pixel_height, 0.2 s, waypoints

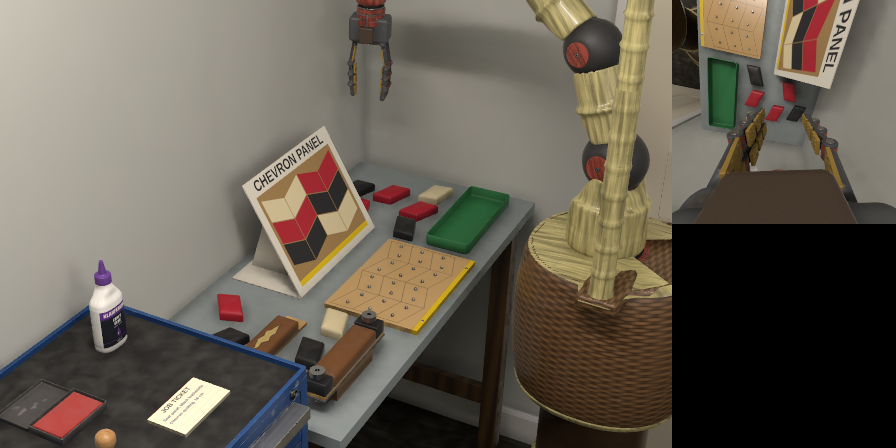R 76 929 2325, -1 100 1, -97 -1 25, 60. Camera 1268, 0 49 87, 100 0 0

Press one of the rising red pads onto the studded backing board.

R368106293
